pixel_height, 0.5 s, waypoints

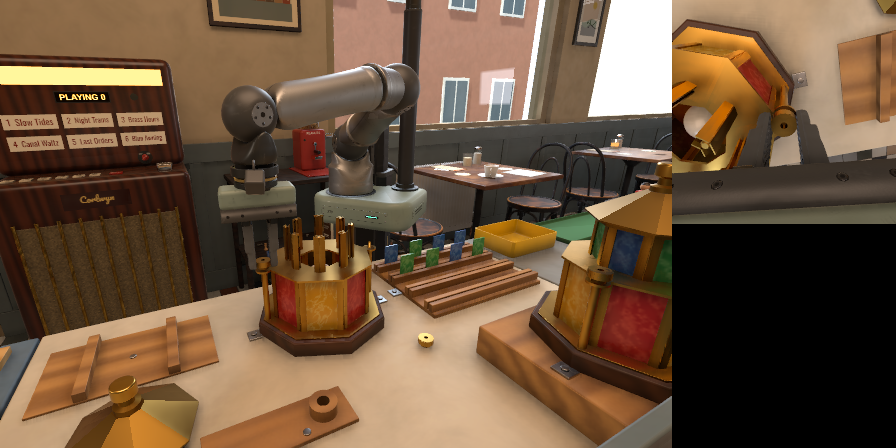R -122 231 519, 0 100 0, -95 0 -30, 23. Base. Camera 362, -1 32 95, 100 2 0

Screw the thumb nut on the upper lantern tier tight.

R263258131500499500512 B500500500
